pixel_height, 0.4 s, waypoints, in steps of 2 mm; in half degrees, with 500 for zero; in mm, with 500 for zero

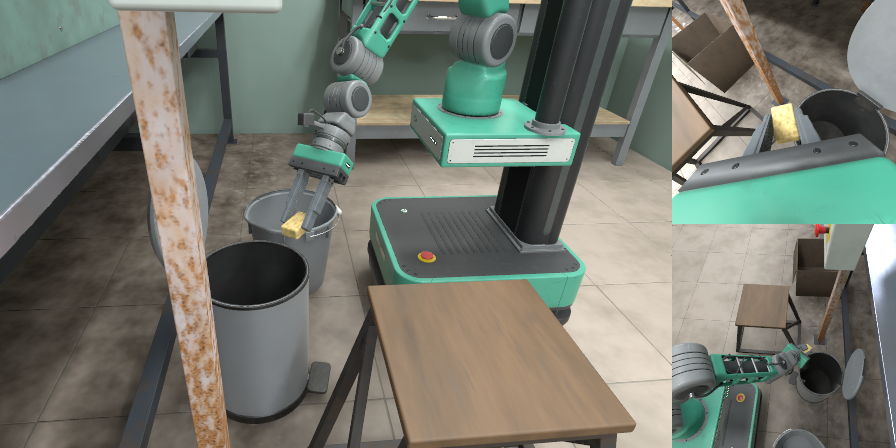R -59 441 774, -34 73 -59, -85 3 53, 36. Camera 945, 2 50 87, 100 -3 0

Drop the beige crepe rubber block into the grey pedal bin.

R266232226504525499464
